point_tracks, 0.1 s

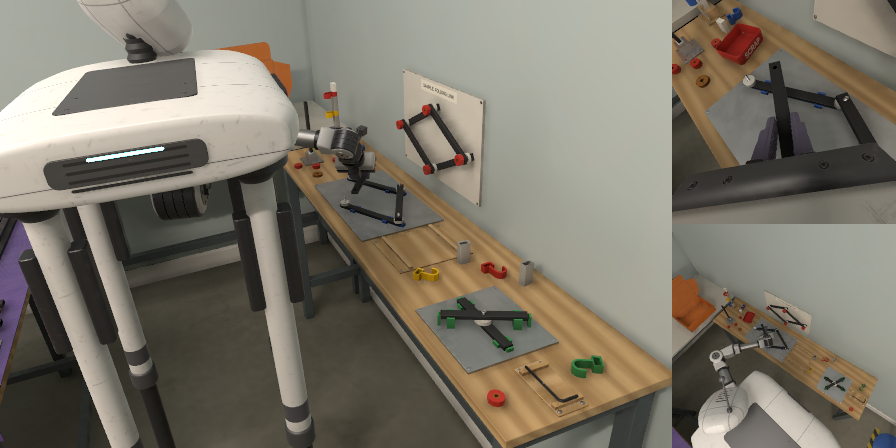R 80 -149 1634, 25 28 93, 96 3 -27, 19. Base. Camera 723, -9 -88 -47
0: (352.8, 158.0, 1.523)
1: (355.2, 173.6, 1.640)
2: (367.8, 173.6, 1.629)
base: (0.000, 0.000, 0.000)

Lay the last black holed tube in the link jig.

0: (350.6, 156.9, 1.554)
1: (353.5, 172.4, 1.669)
2: (359.9, 172.2, 1.665)
